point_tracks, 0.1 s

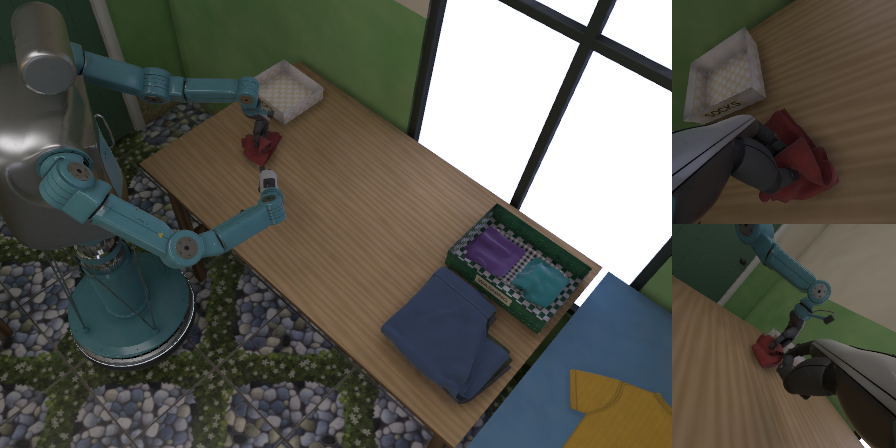R -211 -111 1867, -6 16 98, -7 -99 16, 0, tips 33 78 94, 29 110 122, 6 40 64. L -260 -271 2006, -18 87 45, -27 40 -88, 10, tips 15 -36 124, 20 -61 125, 4 -60 125. Base. Camera 1538, 3 -58 -82
0: (265.0, 178.2, 1.748)
1: (267.2, 190.4, 1.865)
2: (266.9, 184.1, 1.868)
3: (0.033, 0.078, 0.094)
4: (0.029, 0.110, 0.122)
5: (0.006, 0.040, 0.064)
10: (261.5, 107.3, 1.952)
11: (255.3, 143.1, 1.993)
12: (258.7, 140.6, 2.019)
13: (0.015, -0.036, 0.124)
14: (0.020, -0.061, 0.125)
15: (0.004, -0.060, 0.125)
base: (0.000, 0.000, 0.000)

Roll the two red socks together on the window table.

0: (265.0, 178.4, 1.749)
1: (267.1, 190.6, 1.865)
2: (266.8, 184.3, 1.868)
5: (0.006, 0.040, 0.063)
10: (262.2, 108.5, 1.962)
11: (256.3, 143.9, 2.004)
12: (258.6, 142.3, 2.022)
13: (0.018, -0.056, 0.116)
14: (0.020, -0.047, 0.120)
15: (0.005, -0.054, 0.122)
